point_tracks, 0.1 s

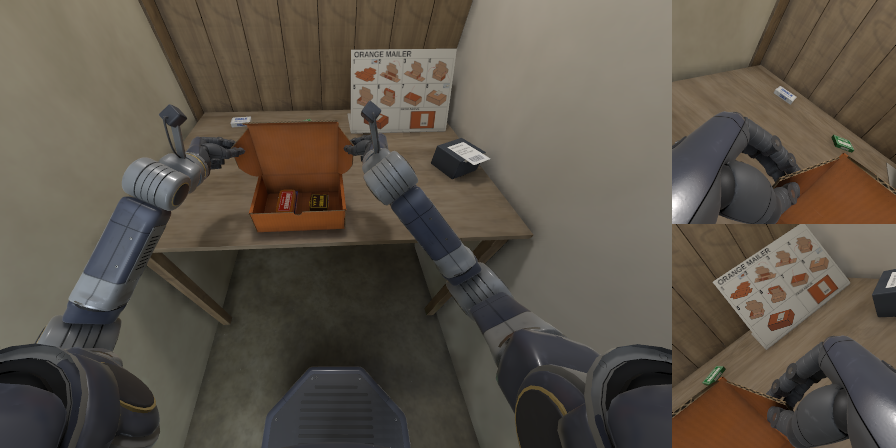R 38 -194 567, -62 -23 75, 72 -53 44, 0, tips 16 38 124, 25 52 126, 6 51 124, -10 40 58, -21 40 53. L -246 -185 559, 59 -26 77, 76 50 -41, 0, tips 15 -39 123, 24 -52 125, 7 -51 125, -10 -41 57, -21 -41 52. Base. Head 0 50. Camera 497, 0 -64 -77
0: (387.9, 144.9, 0.477)
1: (347.2, 147.9, 0.562)
2: (352.7, 144.9, 0.571)
3: (0.016, 0.038, 0.124)
4: (0.025, 0.052, 0.126)
5: (0.006, 0.051, 0.124)
6: (-0.010, 0.040, 0.058)
7: (-0.021, 0.040, 0.053)
10: (183.3, 149.0, 0.467)
11: (238.8, 150.3, 0.555)
12: (234.2, 147.4, 0.564)
13: (0.015, -0.039, 0.123)
14: (0.024, -0.052, 0.125)
15: (0.007, -0.051, 0.125)
16: (-0.010, -0.041, 0.057)
17: (-0.021, -0.041, 0.052)
base: (0.000, 0.000, 0.000)
head: (0.001, 0.870)

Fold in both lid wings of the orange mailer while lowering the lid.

0: (371.9, 152.0, 0.467)
1: (336.8, 151.8, 0.558)
2: (343.2, 149.2, 0.566)
3: (0.017, 0.055, 0.117)
4: (0.021, 0.041, 0.121)
5: (0.005, 0.044, 0.121)
6: (-0.010, 0.040, 0.057)
7: (-0.021, 0.041, 0.052)
10: (198.5, 155.5, 0.459)
11: (249.2, 153.6, 0.553)
12: (243.4, 151.1, 0.560)
13: (0.017, -0.053, 0.117)
14: (0.022, -0.044, 0.122)
15: (0.005, -0.042, 0.120)
16: (-0.011, -0.042, 0.057)
